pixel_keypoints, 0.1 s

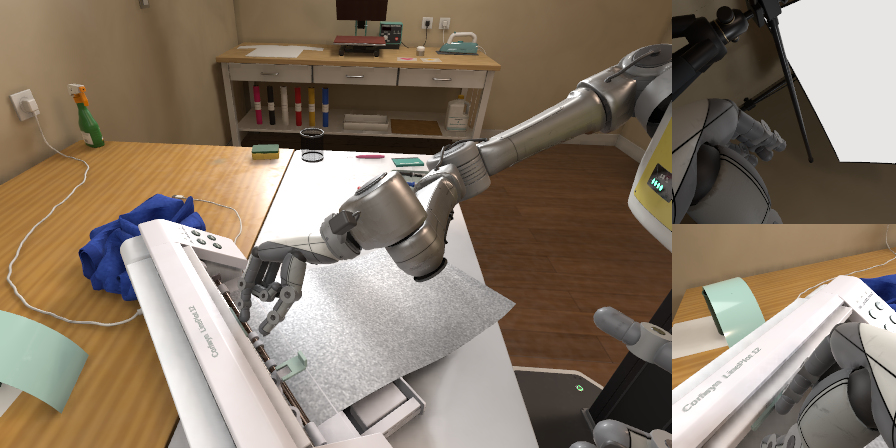R -109 128 514, -39 92 -3, -82 -32 48, 10, tips 15 31 135, 17 69 136, 7 47 81, -11 44 71. L 153 80 202, -78 -48 41, 59 -31 75, 104, tips 9 10 133, 25 -112 135, 7 -113 135, -11 -113 131. Camera 556, 1 -83 -55

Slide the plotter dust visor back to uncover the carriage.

R447522490421652487403636491t500499499i500501499m500499499r500500500 L936917499785636500780852499
